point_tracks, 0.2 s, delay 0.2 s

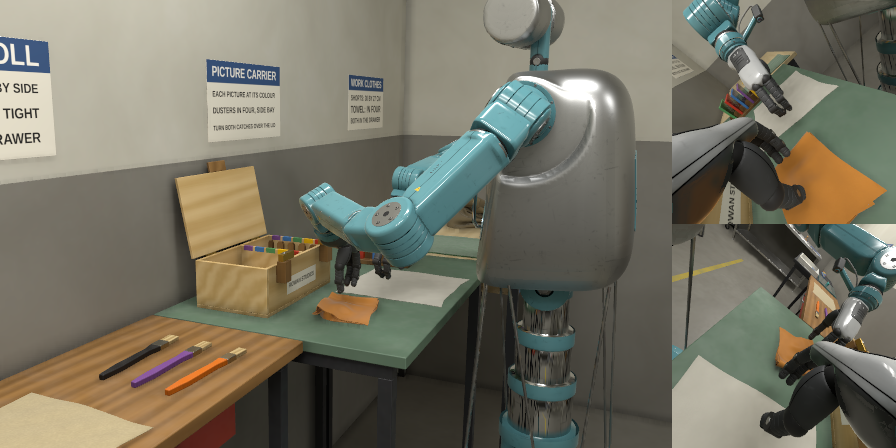R 140 108 1566, 5 96 27, -60 25 -76, 53, tips 15 13 124, 21 81 125, 4 81 125. L 23 134 1455, 0 98 18, -40 16 -90, 44, tips 15 -17 124, 21 -76 126, 4 -77 125. Base. Camera 465, 1 -98 -18
0: (391.4, 220.1, 1.534)
1: (400.7, 263.4, 1.594)
2: (384.6, 272.4, 1.538)
3: (0.015, 0.013, 0.124)
4: (0.021, 0.081, 0.125)
5: (0.004, 0.081, 0.125)
10: (345.6, 230.3, 1.434)
11: (339.7, 286.3, 1.426)
12: (350.8, 279.3, 1.484)
13: (0.015, -0.017, 0.124)
14: (0.021, -0.076, 0.126)
15: (0.004, -0.077, 0.125)
base: (0.000, 0.000, 0.000)

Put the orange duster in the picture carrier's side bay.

0: (397.9, 218.0, 1.591)
1: (410.4, 261.5, 1.639)
2: (387.5, 267.6, 1.601)
10: (345.9, 244.6, 1.460)
11: (341.8, 299.9, 1.451)
12: (348.8, 292.1, 1.512)
14: (0.021, -0.077, 0.126)
